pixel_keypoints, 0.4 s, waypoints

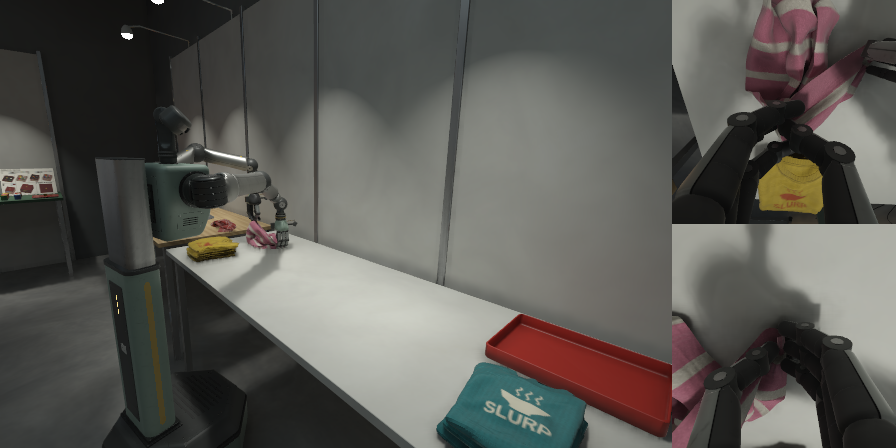R -309 118 1814, -2 98 21, 52 19 -83, 3, tips 0 -14 145, 23 3 147, 0 7 148, -23 2 147. L -467 -31 1857, -2 98 21, 67 17 -73, 0, tips 0 3 142, 23 10 141, 0 -12 149, -23 11 141. Base. Camera 533, 1 -98 -22

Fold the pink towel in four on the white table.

R444500501444530497444531503t500525487i500490494m500485492r500489493 L418460500t500485491i500500500m500519492r500500500 B500500500
